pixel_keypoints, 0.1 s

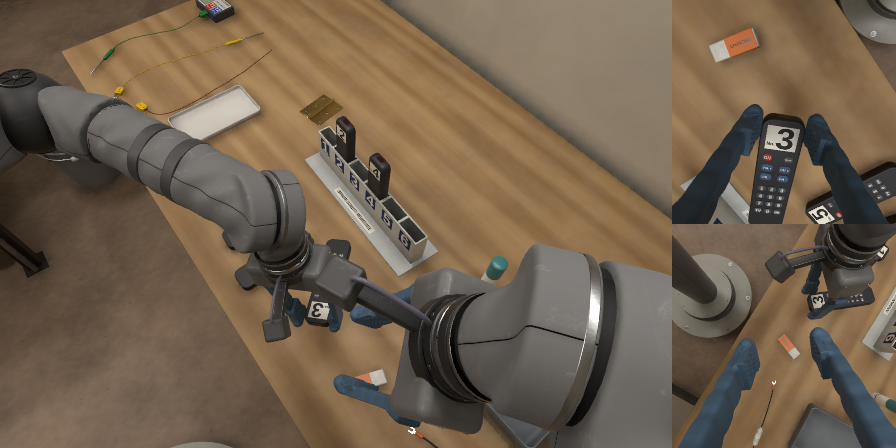R 25 121 443, -36 26 90, 24 -90 36, 50. L -29 135 682, 19 60 78, -95 -7 29, 40. Camera 736, -2 -53 -85

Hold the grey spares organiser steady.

R592684500517743500533634500 L434525504462604481493597477
